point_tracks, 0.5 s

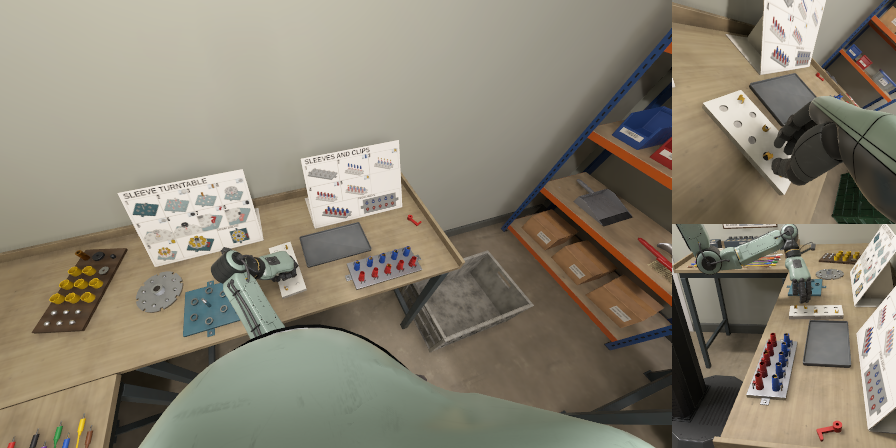R -191 182 897, 0 62 79, 79 -49 37, 16, tips 20 39 148, 31 73 150, 8 73 150, -13 48 79. Base. Head -17 52. Camera 884, 0 -62 -79
0: (274.5, 257.0, 0.803)
1: (276.6, 277.1, 0.891)
2: (285.3, 271.4, 0.904)
3: (0.020, 0.039, 0.148)
4: (0.031, 0.073, 0.150)
5: (0.008, 0.073, 0.150)
6: (-0.013, 0.048, 0.079)
base: (0.000, 0.000, 0.000)
head: (-0.298, 0.908)

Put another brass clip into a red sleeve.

0: (275.0, 257.7, 0.806)
1: (276.9, 277.6, 0.894)
2: (285.5, 272.0, 0.908)
3: (0.019, 0.039, 0.149)
5: (0.008, 0.073, 0.149)
6: (-0.013, 0.048, 0.080)
